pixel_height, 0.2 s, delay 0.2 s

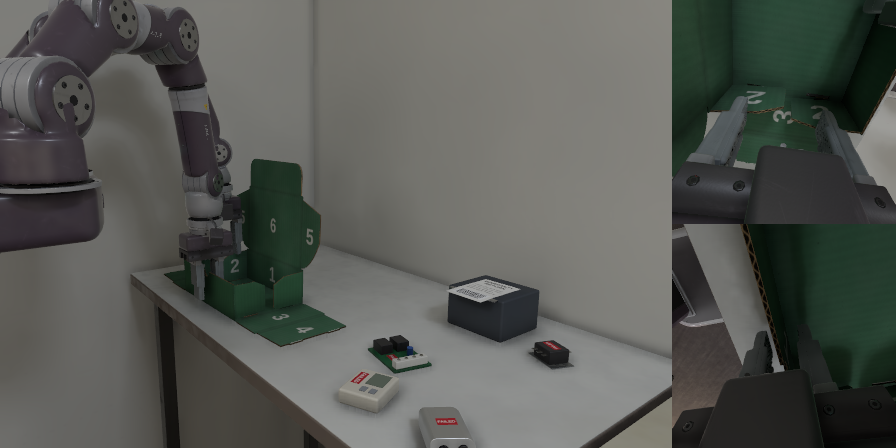R -258 344 1031, 0 100 0, 79 0 61, 28. L -262 295 1170, 1 100 1, -80 2 -60, 71. Base. Camera 375, 0 19 98, 100 0 0

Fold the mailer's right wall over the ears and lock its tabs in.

R217253110500508501499 L218255068498500502502 B500500500
